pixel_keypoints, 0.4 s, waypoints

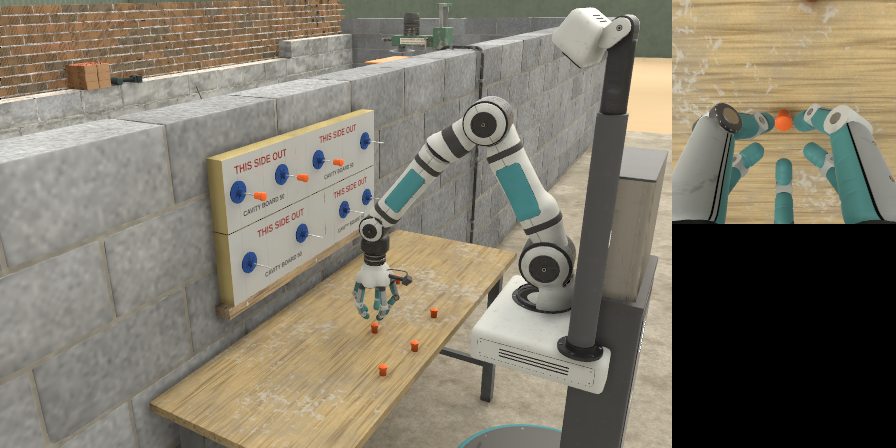R 107 242 1660, 2 94 35, -100 4 -6, 42, tips 0 -29 146, 28 -9 147, 17 24 147, -17 23 146, -28 -9 146. Base. Camera 882, -2 -94 -35

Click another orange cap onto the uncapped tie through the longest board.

R537589509544646509530646509t500513500i487505500m492488500r508490500l512504500 B500500500
